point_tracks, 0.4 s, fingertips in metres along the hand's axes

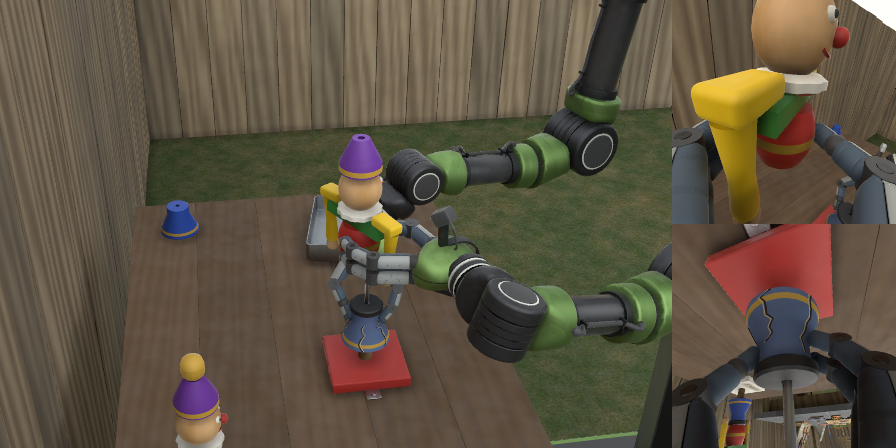R 49 143 1454, -4 100 3, 100 4 -7, 40, tips 0 -28 145, 12 29 146, -12 28 147. L 35 20 1158, -87 -26 42, 49 -45 74, 47, tips 0 32 145, 12 -32 146, -12 -32 146. Base. Camera 991, 0 -85 -52
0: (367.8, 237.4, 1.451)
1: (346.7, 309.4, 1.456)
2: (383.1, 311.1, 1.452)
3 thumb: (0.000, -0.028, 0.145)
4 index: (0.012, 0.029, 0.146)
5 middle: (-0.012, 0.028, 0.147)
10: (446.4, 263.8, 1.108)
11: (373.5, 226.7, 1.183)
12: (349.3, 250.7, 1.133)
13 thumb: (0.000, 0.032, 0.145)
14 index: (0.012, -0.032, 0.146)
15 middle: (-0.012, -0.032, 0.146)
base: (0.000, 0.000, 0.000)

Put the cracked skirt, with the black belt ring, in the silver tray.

0: (368.3, 222.9, 1.434)
1: (352.0, 296.0, 1.440)
2: (378.9, 297.2, 1.437)
3 thumb: (0.000, -0.015, 0.141)
4 index: (0.012, 0.016, 0.143)
5 middle: (-0.012, 0.015, 0.144)
10: (446.5, 263.7, 1.107)
11: (371.0, 229.0, 1.177)
12: (352.2, 247.8, 1.138)
13 thumb: (0.000, 0.012, 0.139)
14 index: (0.012, -0.015, 0.142)
15 middle: (-0.012, -0.015, 0.142)
